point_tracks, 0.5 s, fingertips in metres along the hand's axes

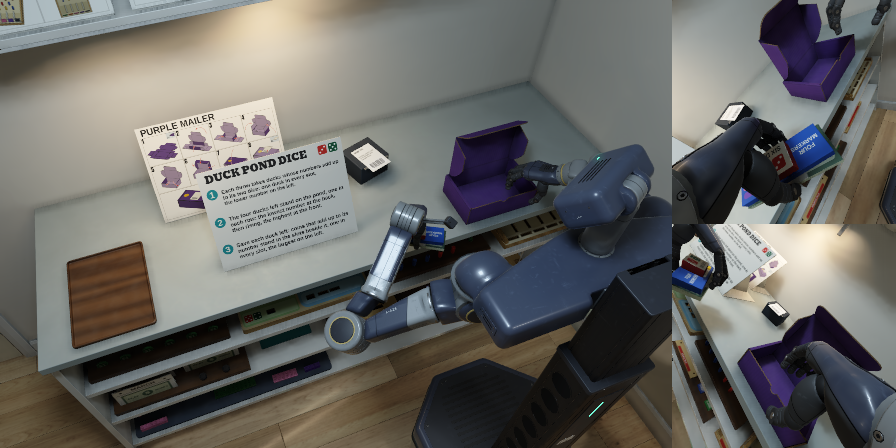R 532 -89 1536, -18 51 84, -77 -61 20, 60, tips 15 9 124, 21 84 125, 4 84 125, -13 85 121, -27 87 109. L 230 29 1486, 12 62 77, -19 78 -60, 60, tips 14 -9 124, 21 -84 126, 4 -84 125, -12 -85 122, -28 -80 110. Base. Camera 1290, -1 -64 -77
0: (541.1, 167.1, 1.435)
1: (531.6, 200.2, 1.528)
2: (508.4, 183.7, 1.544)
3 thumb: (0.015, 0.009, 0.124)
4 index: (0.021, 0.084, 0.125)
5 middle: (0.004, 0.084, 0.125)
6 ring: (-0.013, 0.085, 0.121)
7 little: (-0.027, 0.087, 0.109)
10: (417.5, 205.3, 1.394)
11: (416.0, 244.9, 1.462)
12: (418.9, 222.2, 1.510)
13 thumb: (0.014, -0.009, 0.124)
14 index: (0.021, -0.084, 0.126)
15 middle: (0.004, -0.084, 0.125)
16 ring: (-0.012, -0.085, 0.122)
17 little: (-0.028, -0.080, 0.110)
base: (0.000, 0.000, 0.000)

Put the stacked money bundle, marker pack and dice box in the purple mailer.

0: (540.9, 167.2, 1.434)
1: (531.5, 200.2, 1.528)
2: (508.3, 183.8, 1.544)
3 thumb: (0.015, 0.010, 0.124)
6 ring: (-0.013, 0.084, 0.121)
10: (417.2, 205.3, 1.393)
11: (416.1, 242.7, 1.466)
12: (418.5, 224.2, 1.505)
13 thumb: (0.015, -0.039, 0.119)
14 index: (0.021, -0.068, 0.124)
15 middle: (0.004, -0.074, 0.123)
16 ring: (-0.012, -0.079, 0.122)
base: (0.002, -0.046, 0.007)
